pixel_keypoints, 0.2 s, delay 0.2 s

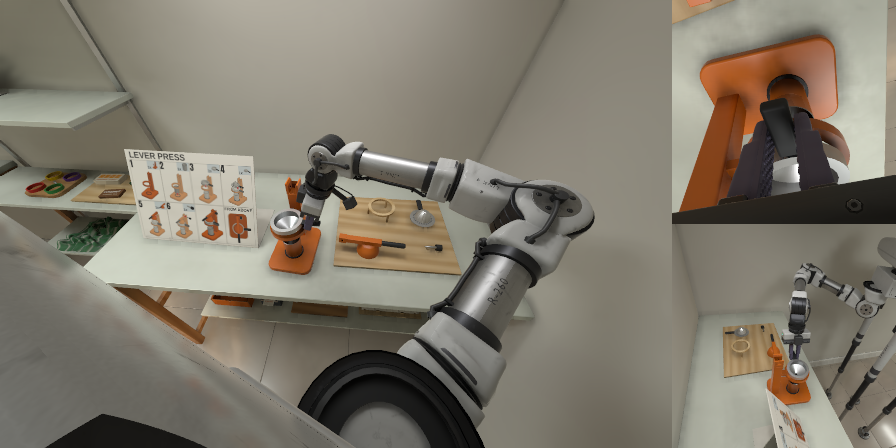R -75 -4 626, -26 62 74, -17 72 -67, 17. Camera 623, 0 -68 -73

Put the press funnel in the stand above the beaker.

R486457517475496503473505522
